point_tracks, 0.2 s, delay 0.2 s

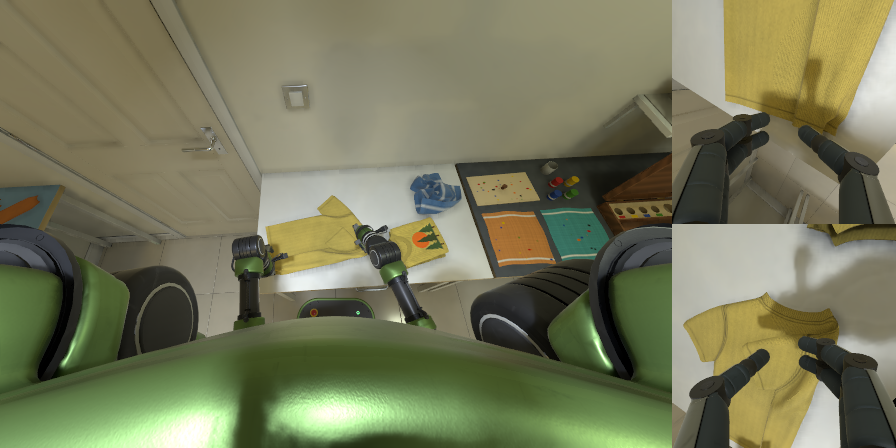R 100 58 912, -6 11 99, 51 86 -6, 31, tips 0 -25 146, 12 24 147, -12 24 147. L -258 135 884, -10 -3 99, 27 96 5, 31, tips 0 24 145, 12 -24 147, -12 -24 147. Base. Head 0 66. Camera 1725, 0 -41 -91
0: (365.4, 235.9, 0.792)
1: (356.3, 231.9, 0.913)
2: (362.7, 242.8, 0.910)
3: (0.000, -0.025, 0.146)
4: (0.012, 0.024, 0.147)
5: (-0.012, 0.024, 0.147)
10: (262.9, 263.4, 0.765)
11: (271.4, 263.3, 0.886)
12: (267.7, 251.0, 0.883)
13: (0.000, 0.024, 0.145)
14: (0.012, -0.024, 0.147)
15: (-0.012, -0.024, 0.147)
base: (0.000, 0.000, 0.000)
head: (-0.001, 1.152)

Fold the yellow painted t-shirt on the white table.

0: (353.8, 212.7, 0.826)
1: (346.7, 215.8, 0.946)
2: (353.8, 225.6, 0.938)
10: (261.7, 244.9, 0.796)
11: (270.9, 249.2, 0.915)
12: (266.2, 237.7, 0.915)
13: (0.000, 0.025, 0.146)
